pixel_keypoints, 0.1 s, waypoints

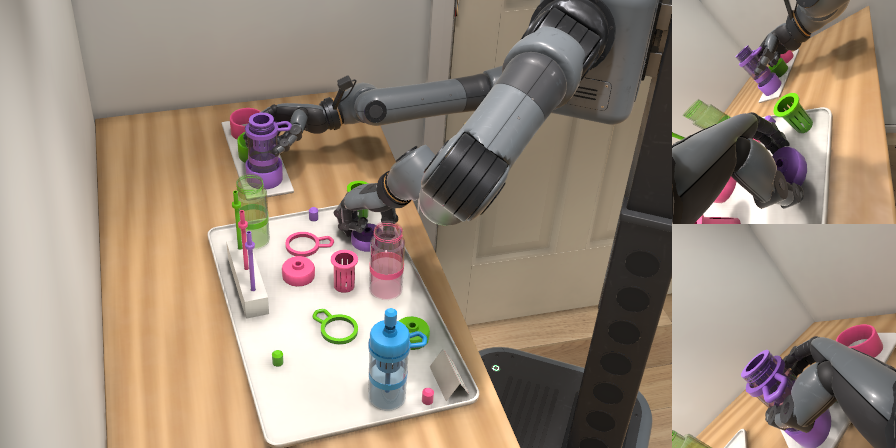R -139 -157 1901, -57 70 -44, -81 -37 45, 51, tips 17 13 124, 27 80 125, 6 80 124, -13 42 57. L 59 16 1795, 0 77 64, 83 36 -43, 54, tips 17 -11 124, 27 -81 125, 6 -81 125, -13 -40 66. Camera 1183, 0 -77 -64

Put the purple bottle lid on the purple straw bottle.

R464318500439385502417371498t502530494i499485498m500486497r500501499 L532433500547521501515501499t500501500i500504500m500499499r500500499
